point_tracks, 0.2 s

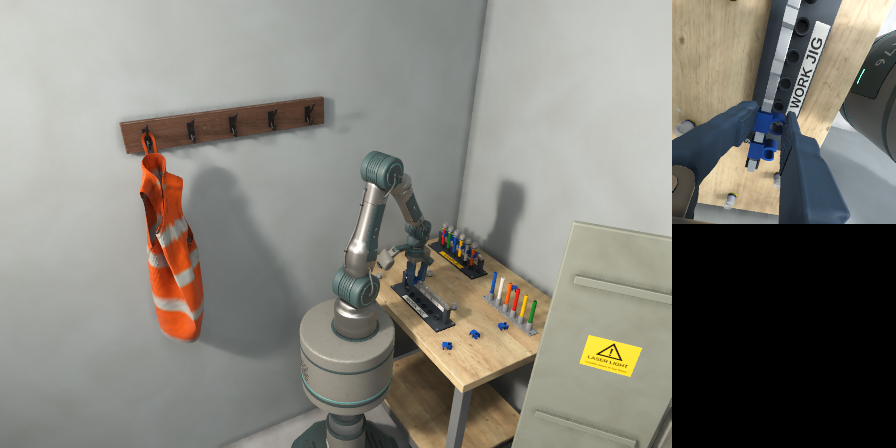R 304 230 1914, -2 88 48, -89 20 -40, 32. Base. Camera 1218, 0 -87 -49
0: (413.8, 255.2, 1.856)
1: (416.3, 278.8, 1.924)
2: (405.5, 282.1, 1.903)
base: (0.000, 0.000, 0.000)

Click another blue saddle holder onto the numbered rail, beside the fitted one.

0: (414.0, 254.9, 1.856)
1: (417.3, 278.4, 1.926)
2: (404.4, 282.2, 1.901)
